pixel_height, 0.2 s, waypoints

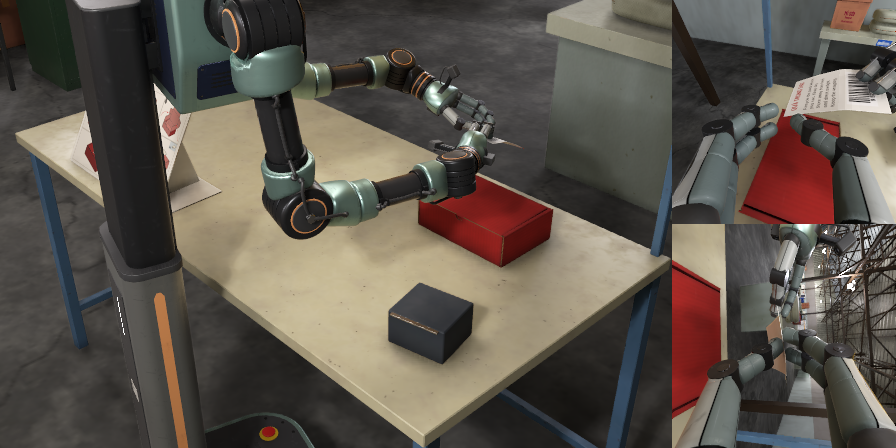R 281 791 1605, 35 16 92, 13 -98 12, 0, tips 0 -8 145, 12 5 147, -12 7 146. L 301 815 1713, 77 38 -51, -55 0 -83, 12, tips 0 15 145, 12 -14 147, -12 -14 147. Base. Camera 1048, -1 52 85, 100 3 0

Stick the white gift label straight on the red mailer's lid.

R481137257500500500500t500505498i500496499m500498499 L482125233500500500501t500500500i500500500m500500500 B500501500
